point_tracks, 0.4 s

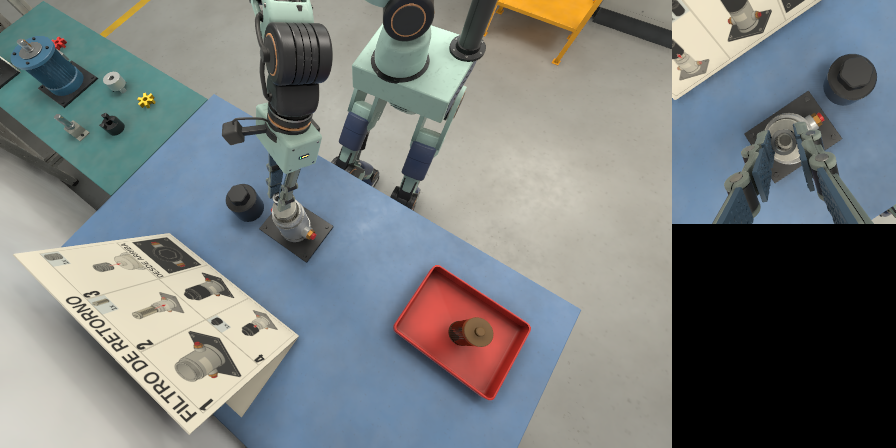R -109 -56 606, -23 53 82, -57 -75 33, 24. Camera 721, -8 -35 -93
0: (284.4, 149.5, 0.508)
1: (284.5, 202.6, 0.599)
2: (272.9, 186.3, 0.614)

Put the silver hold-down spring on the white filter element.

0: (285.9, 153.6, 0.517)
1: (285.0, 204.1, 0.609)
2: (275.1, 190.1, 0.622)
